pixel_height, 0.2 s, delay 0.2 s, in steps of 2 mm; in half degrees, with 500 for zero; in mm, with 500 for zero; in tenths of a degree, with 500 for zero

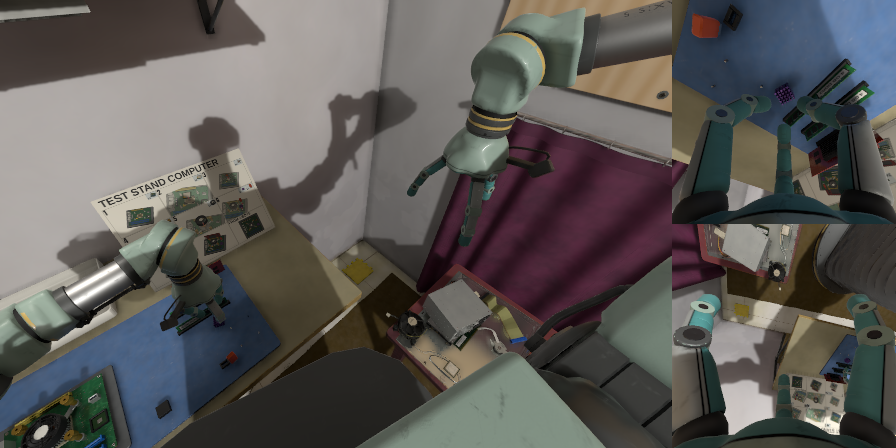R 220 330 372, 0 100 0, -90 0 -43, 142, tips 0 -82 147, 71 41 147, -71 41 147. L -298 601 302, 0 100 -1, -94 -1 -35, 35, tips 0 26 147, 22 -13 147, -22 -13 147. Base. Camera 1475, 0 71 70, 100 0 0

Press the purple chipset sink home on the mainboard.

R452205573500500500500 L212309434501497500501t500500500i500500500m500500500 B500500500
